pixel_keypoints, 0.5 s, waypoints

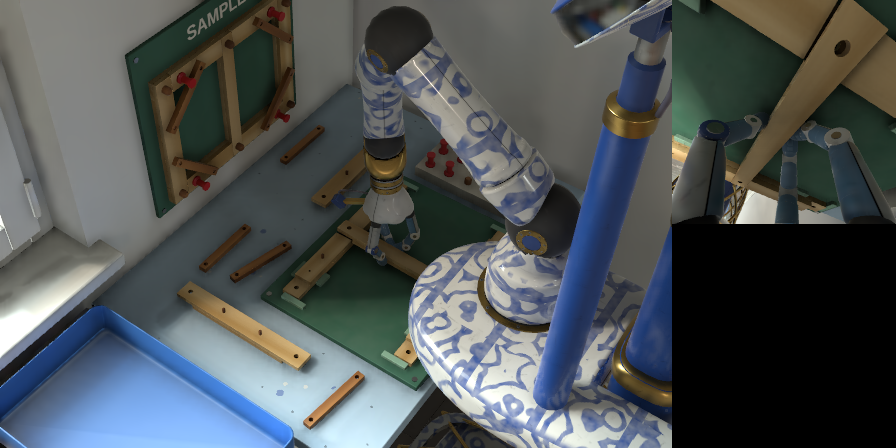R 103 51 1796, 8 80 60, 61 -51 60, 18, tips 0 -26 146, 5 11 141, -5 11 140. Base. Camera 1352, 0 -69 -72

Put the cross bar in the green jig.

R548468500550549505556538499t500532483i478480479m520480481 B500500500
